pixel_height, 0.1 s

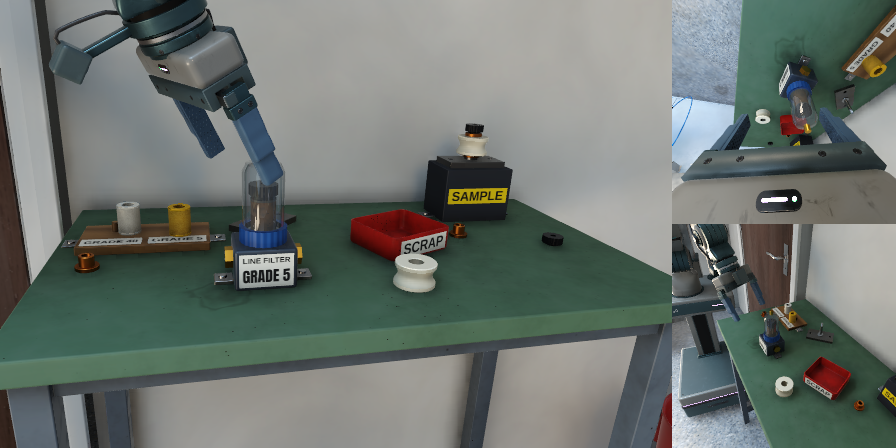R -93 103 511, 34 88 34, -64 -5 76, 101. Camera 266, 1 32 95, 100 -5 0

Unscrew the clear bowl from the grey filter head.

R242148167499540516495
